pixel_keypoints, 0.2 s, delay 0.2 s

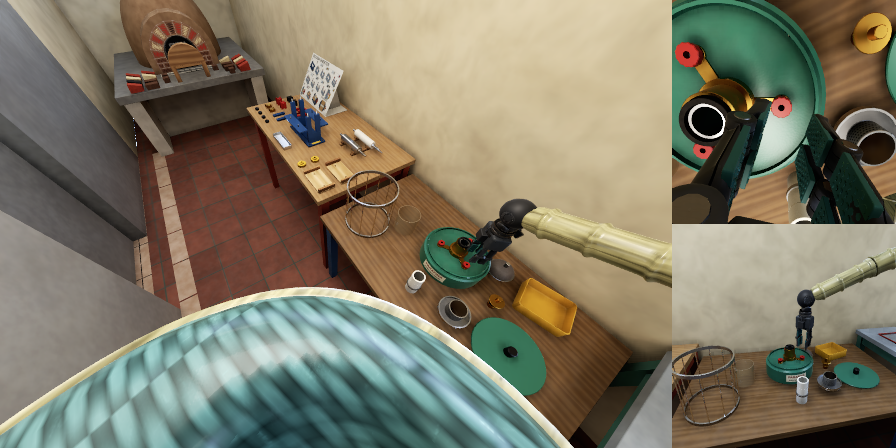R 519 111 822, 0 61 79, -21 77 -60, 35. Base. Camera 1619, 0 -61 -80

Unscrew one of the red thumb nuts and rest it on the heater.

R652525545633541539635559541 B500500500
